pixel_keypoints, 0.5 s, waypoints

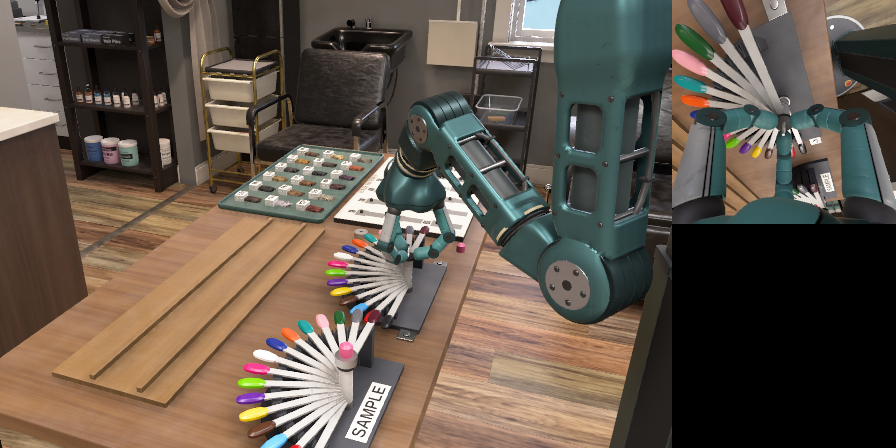R 109 52 935, 0 91 42, 34 39 -86, 16, tips 0 -17 136, 14 8 136, -14 8 136. Base. Camera 1401, 0 -91 -42

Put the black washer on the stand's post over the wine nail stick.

R574440500564540505576560495t500494500i505503500m495503500 B500500500
